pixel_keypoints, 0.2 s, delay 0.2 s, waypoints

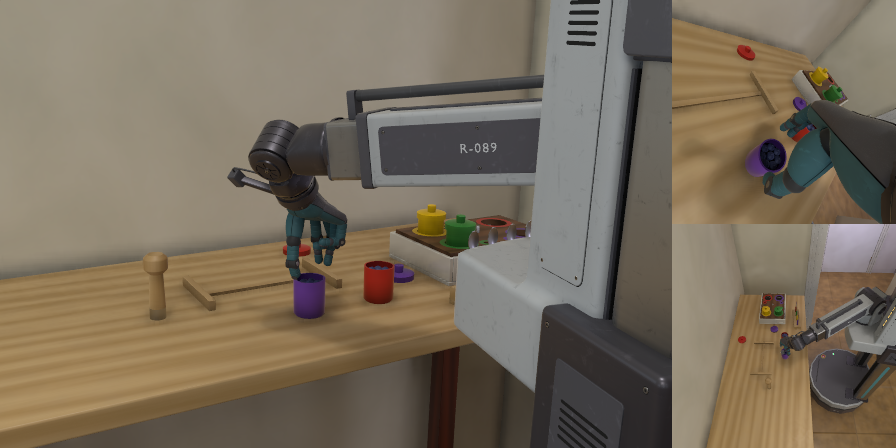R -42 64 1209, -2 96 26, 52 -21 83, 67, tips 15 7 122, 24 89 123, 6 88 123, -8 31 78, -18 32 71. Base. Camera 464, 2 -97 -26

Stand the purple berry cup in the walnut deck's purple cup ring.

R475469507460586508487565504t500501500i500498500m500496500r500500499l501500500 B501500500
